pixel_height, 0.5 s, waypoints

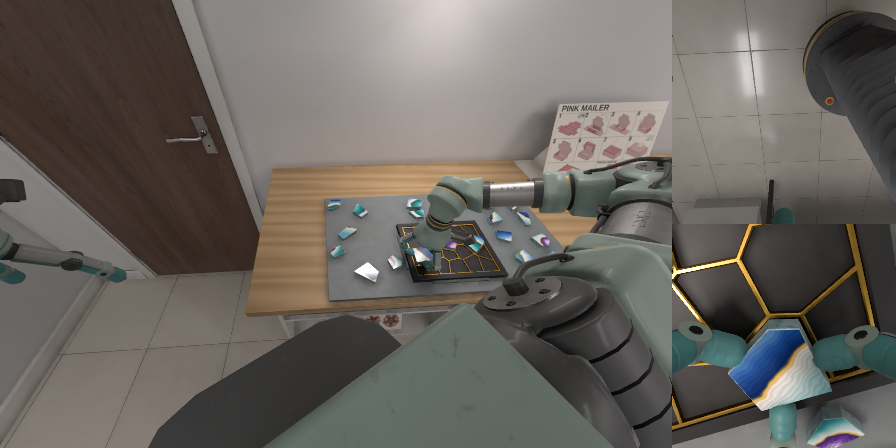R 250 584 391, -1 100 0, -75 0 -66, 43, tips 0 -33 133, 24 13 132, -25 14 132. L -380 295 125, 0 100 0, 86 0 52, 142, tips 0 82 147, 71 -41 147, -71 -41 147. Base. Head -31 48. Camera 611, 0 75 67, 100 0 0

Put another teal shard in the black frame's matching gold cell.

R421253040500499500509t500495506i504502501m496503502 B500500500 E501500
